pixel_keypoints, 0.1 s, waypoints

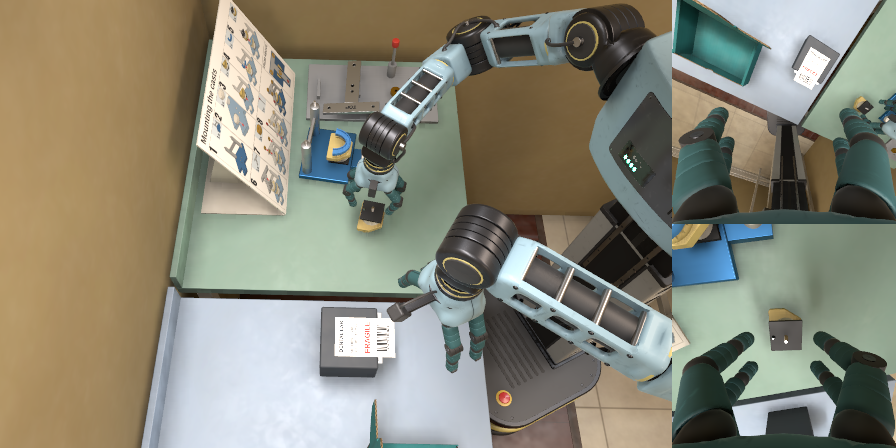R 78 -54 1206, -2 47 88, 97 23 -9, 61, tips 19 -39 131, 19 39 131, -19 38 131, -19 -38 131. L 142 127 790, -2 47 88, -43 -80 42, 112, tips 19 66 131, 19 -66 131, -19 -66 131, -19 66 131. Camera 1139, 2 -47 -88

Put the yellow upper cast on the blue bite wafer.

R541415501516455501556468500t500500500i500500500m500500500r500500500 L619585500578575500626698501
